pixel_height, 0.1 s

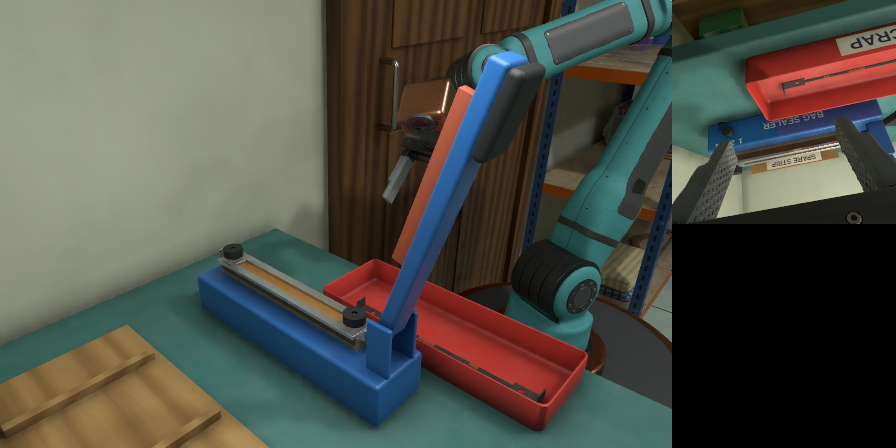R 115 307 712, -48 72 -50, 72 0 -69, 80. Camera 442, 0 43 90, 100 0 0

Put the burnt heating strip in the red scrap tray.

done
